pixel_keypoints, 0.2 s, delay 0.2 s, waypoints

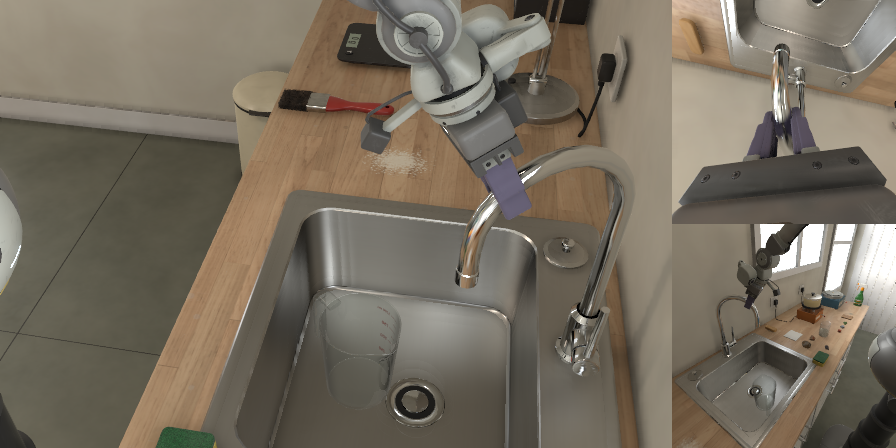R 175 -30 768, 47 67 57, -21 -54 81, 23. Camera 980, 0 -75 -67

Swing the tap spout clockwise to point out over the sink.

R610260575651420554650394547
